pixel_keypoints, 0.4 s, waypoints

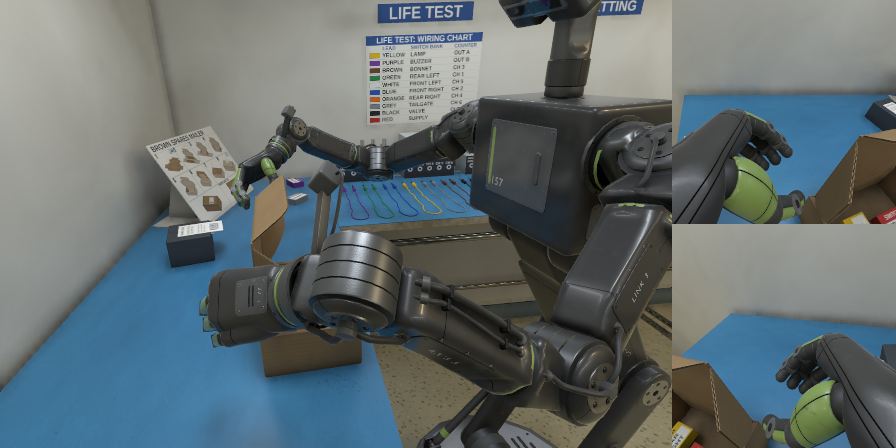R -171 -57 858, 20 87 -45, -97 10 -24, 36, tips 15 21 124, 21 72 125, 4 73 125, -12 74 121, -27 76 109. L -101 95 485, -6 32 95, 100 -3 8, 37, tips 14 -21 124, 21 -73 125, 4 -73 125, -13 -73 122, -27 -75 109. Base. Camera 1365, -4 -93 -38

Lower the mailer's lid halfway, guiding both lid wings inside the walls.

R417397498436459498407462497t500499500i500499500m500500500r500500500l499499500 L401588500439611499397613500t500500500i500501499m500500500r500500500l500500500 B500500500
